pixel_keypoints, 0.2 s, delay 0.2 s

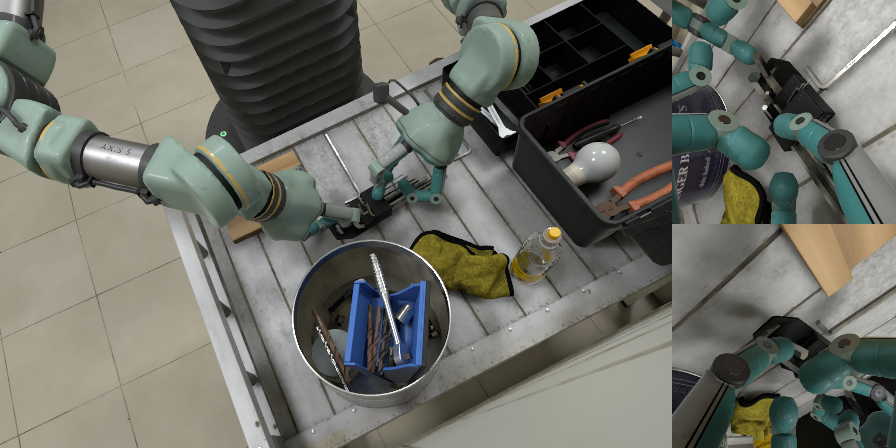R -12 -8 680, 47 15 87, 54 -83 -15, 10, tips 0 0 147, 17 10 108, -17 9 108. L 66 -47 683, -56 67 49, -21 -69 69, 9, tips 0 0 147, 16 -10 108, -16 -10 109. Base. Camera 643, -12 -43 -90

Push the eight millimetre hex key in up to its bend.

R443432469482482472499456469t500500500i500500500m500500500 L596368524541447524547469521t500500500i500499500m500500500 B500500500
